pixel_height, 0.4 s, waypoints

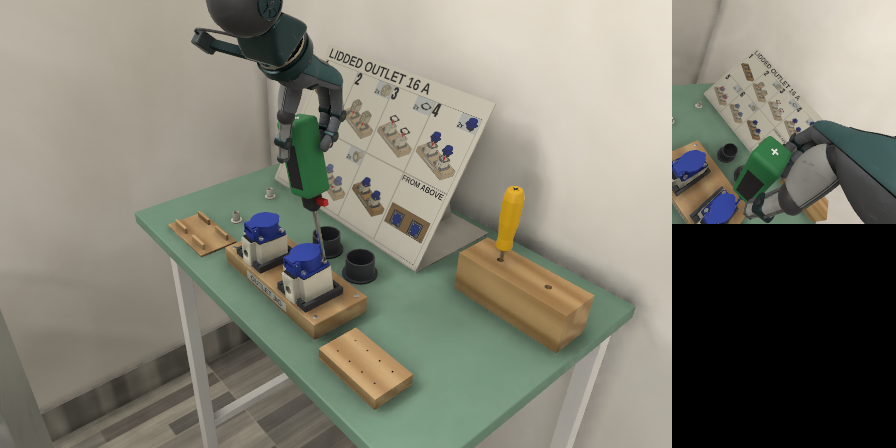R -26 332 721, 1 100 3, 65 -3 76, 48, tips 27 0 125, 24 70 126, 6 56 125. Base. Camera 608, 0 54 84, 100 -1 0

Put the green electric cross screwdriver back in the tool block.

R313141276503510506499t500500500i500500500m500501500 B500500500
